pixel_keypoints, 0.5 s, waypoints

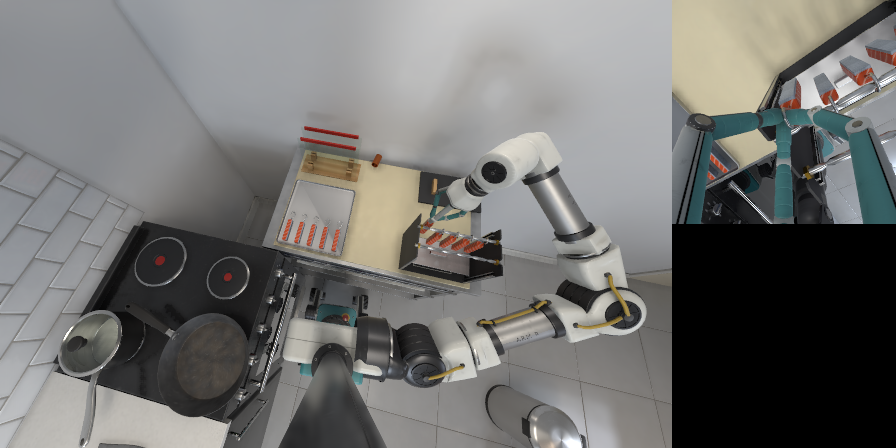R 314 -22 719, -8 33 94, 21 93 -31, 0, tips 0 -6 199, 3 3 200, -5 3 199. Camera 911, -1 -36 -93

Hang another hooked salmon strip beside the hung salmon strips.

R617467498595486498597495498t500504499i495496498m505497498
